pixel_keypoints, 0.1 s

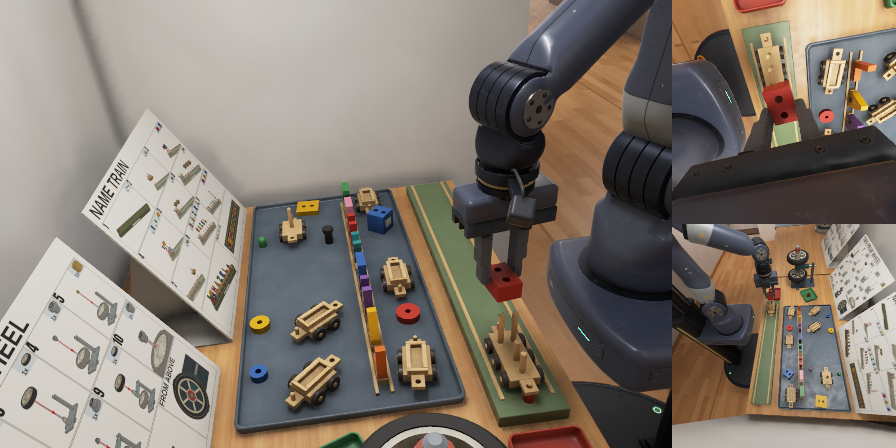R 206 57 696, 10 84 53, -97 20 -14, 31. Base. Camera 601, -10 -85 -52

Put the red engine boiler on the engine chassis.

R686495491694612487662619494 B500500500
